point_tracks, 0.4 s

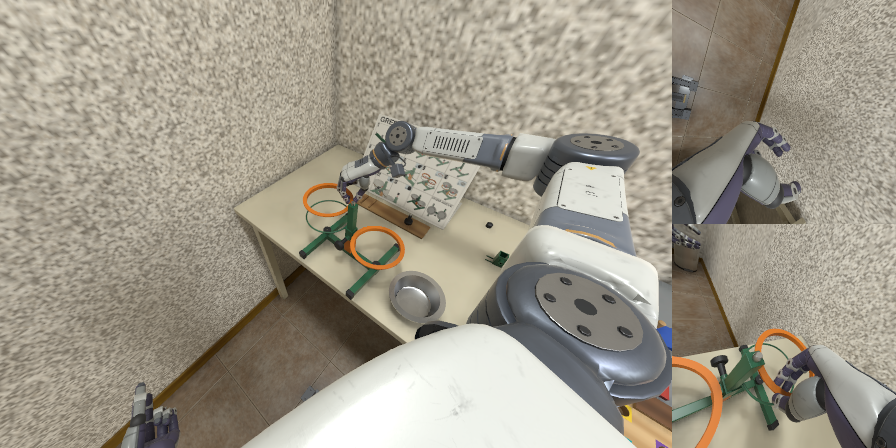R 46 -77 698, -7 67 74, -100 -10 -1, 7, tips 15 34 124, 24 56 125, 6 56 125, -10 43 56, -22 42 51. L -375 336 449, -48 -65 60, 37 -76 -53, 46, tips 15 -17 125, 24 -77 126, 7 -77 125, -9 -40 66, -22 -39 60. Base. Head -34 48. Camera 1502, 0 -68 -74
0: (355.6, 163.1, 0.609)
1: (354.6, 197.9, 0.698)
2: (345.8, 197.0, 0.698)
3: (0.015, 0.034, 0.124)
4: (0.024, 0.056, 0.125)
5: (0.006, 0.056, 0.125)
6: (-0.010, 0.043, 0.056)
7: (-0.022, 0.042, 0.051)
10: (139.2, 477.6, 0.378)
11: (139.5, 390.4, 0.432)
12: (141.9, 402.9, 0.467)
13: (0.015, -0.017, 0.125)
14: (0.024, -0.077, 0.126)
15: (0.007, -0.077, 0.125)
16: (-0.009, -0.040, 0.066)
17: (-0.022, -0.039, 0.060)
base: (0.000, 0.000, 0.000)
head: (-0.589, 0.830)

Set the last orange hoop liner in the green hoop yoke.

0: (355.3, 175.7, 0.640)
1: (353.2, 207.0, 0.730)
2: (346.9, 206.8, 0.729)
3: (0.017, 0.050, 0.118)
4: (0.022, 0.048, 0.122)
5: (0.006, 0.046, 0.121)
6: (-0.010, 0.043, 0.055)
10: (139.2, 477.5, 0.378)
11: (139.5, 390.4, 0.432)
12: (141.9, 402.9, 0.467)
13: (0.015, -0.016, 0.124)
15: (0.007, -0.078, 0.125)
17: (-0.021, -0.039, 0.060)
head: (-0.587, 0.831)
